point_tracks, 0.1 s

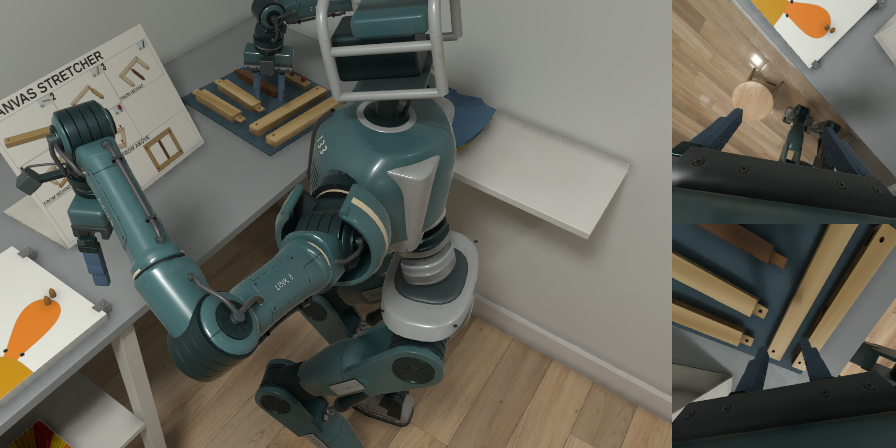R -161 -313 1552, -6 73 69, 100 6 2, 44. L -322 33 936, -6 71 70, 6 -70 71, 110. Base. Camera 1772, 6 -71 -70
0: (267.8, 47.6, 1.470)
1: (255.1, 92.1, 1.551)
2: (281.7, 93.9, 1.553)
10: (97.1, 183.2, 0.852)
11: (126.6, 214.7, 0.983)
12: (99.3, 279.5, 0.890)
base: (0.000, 0.000, 0.000)

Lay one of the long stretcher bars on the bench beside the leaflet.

0: (275.6, 45.7, 1.483)
1: (264.2, 87.1, 1.575)
2: (288.0, 93.8, 1.559)
10: (97.0, 183.2, 0.852)
11: (126.5, 214.8, 0.983)
12: (99.2, 279.5, 0.890)
